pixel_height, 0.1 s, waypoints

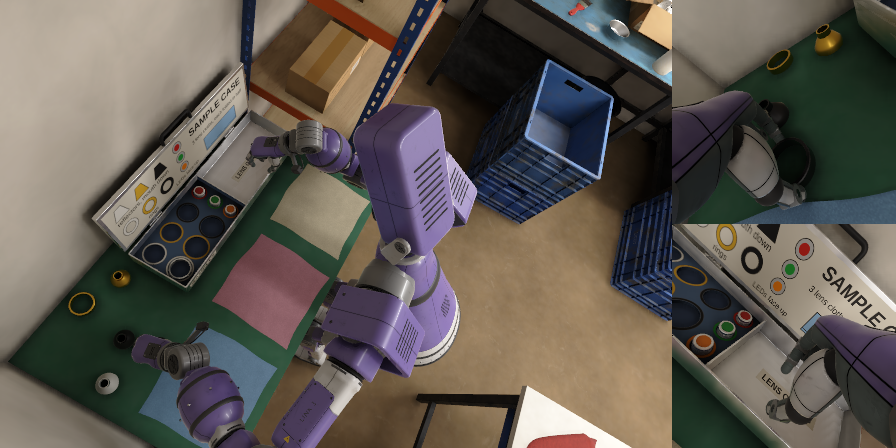R 38 1033 607, 0 100 0, -97 0 25, 22, tips 15 21 124, 15 73 125, 6 44 74, -10 40 66. L -183 1156 102, 0 100 0, 97 0 -25, 36, tips 15 -11 124, 15 -81 125, 6 -43 65, -10 -41 57. Base. Camera 1175, 23 89 39, 97 -25 0

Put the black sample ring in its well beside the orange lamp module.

R261166142500500500499t500501500i500499500m500500500r500500500 L155345059501501500486t500490499i501511499m500499498r500499498 B500500500
